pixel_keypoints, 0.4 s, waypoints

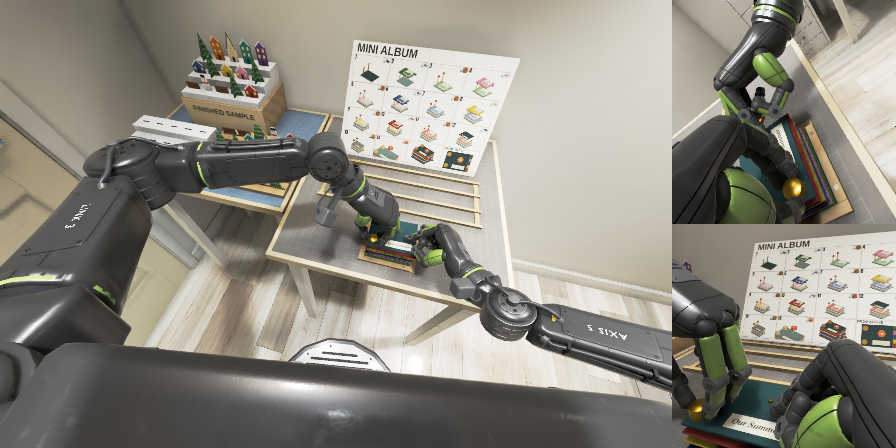R 164 37 555, -61 0 79, 25 -95 19, 0, tips 21 44 80, 17 50 125, 6 44 74, -10 40 66, -22 39 60. L 84 26 551, 0 54 84, -98 -17 11, 14, tips 16 -32 124, 24 -62 125, 6 -60 123, -9 -40 61, -21 -40 55. Base. Head 5 57. Camera 547, 0 -55 -83

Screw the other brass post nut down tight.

R625530504571531503572518503t500500500i500502500m500500500r500500500l500500500 L545465502534511506540520496t499492498i499507498m500502500r499499497l500499497 B500500500
